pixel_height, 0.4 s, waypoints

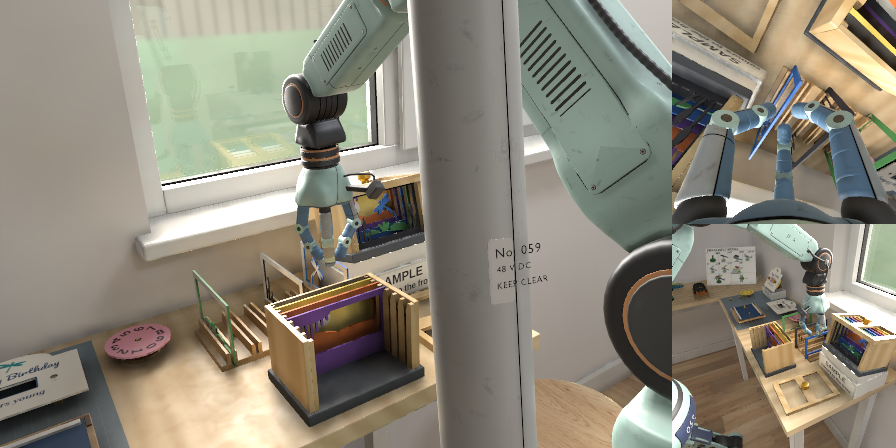R -32 338 821, 2 100 2, -85 3 -52, 22, tips 0 -19 147, 16 9 147, -16 10 147. Base. Camera 461, -2 33 94, 100 6 0

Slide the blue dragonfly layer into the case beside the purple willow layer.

R330258112501501500487t500507500i494496500m507496500 B500500500
